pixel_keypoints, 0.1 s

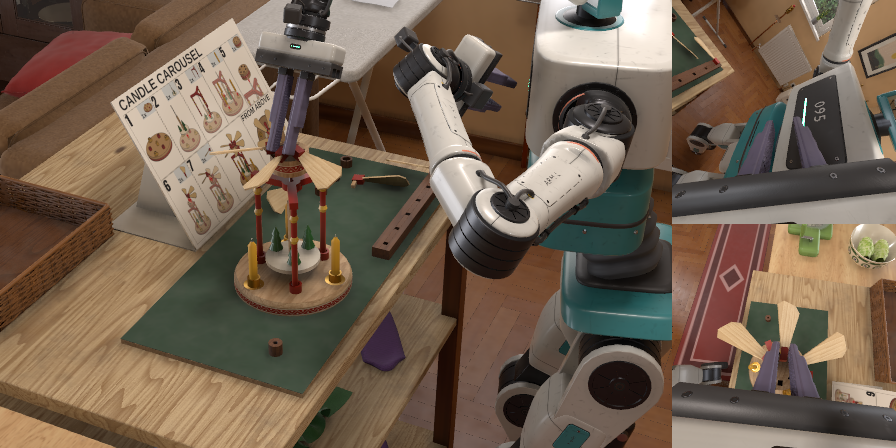R -84 -122 1735, -21 97 8, -90 -23 37, 16. L 250 -201 1715, 52 0 85, 51 -80 -31, 32. Base. Camera 1109, 0 -85 -53

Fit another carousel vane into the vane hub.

R461260497455377497435370497
